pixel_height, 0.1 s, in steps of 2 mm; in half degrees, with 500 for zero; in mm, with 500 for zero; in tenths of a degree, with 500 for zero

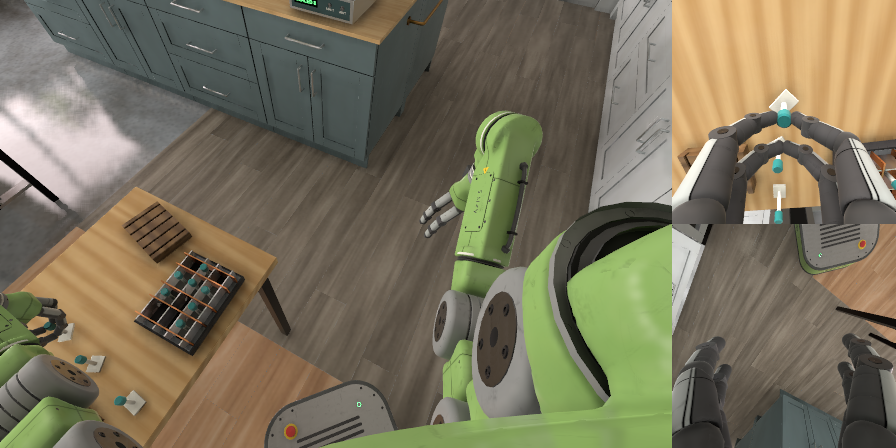R 278 620 397, 0 100 0, -99 0 -14, 126, tips 18 -74 147, 18 74 147, -18 74 147, -18 -74 147. L -641 745 191, 0 100 0, 58 0 81, 11, tips 18 13 146, 18 -14 146, -18 -5 143, -18 5 143. Base. Camera 1594, 0 84 54, 100 0 0

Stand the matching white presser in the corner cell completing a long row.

R457222487500500500500 L046321442500497500489t500479490i500531483m500521488r500479488 B500500500
